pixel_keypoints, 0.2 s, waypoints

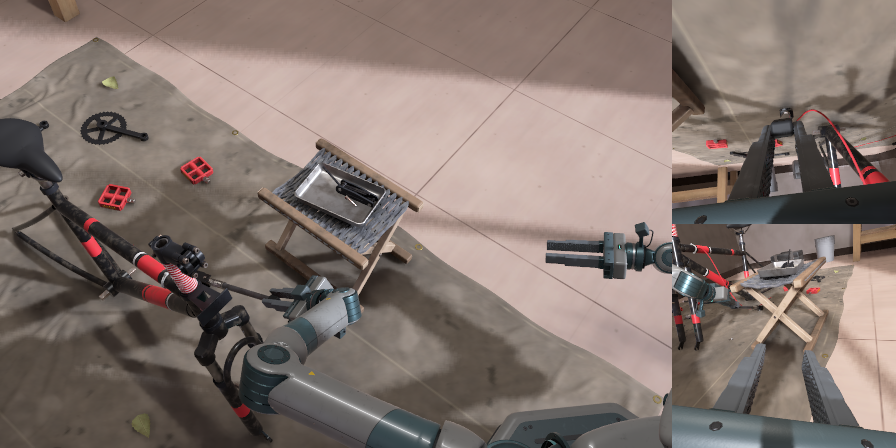R 524 67 1600, -94 -4 34, 31 -53 79, 45. L -161 186 1649, -69 1 72, -52 69 -50, 23. Camera 1596, 1 -58 -81

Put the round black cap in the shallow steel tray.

R765544500 L470621495435623497443607494
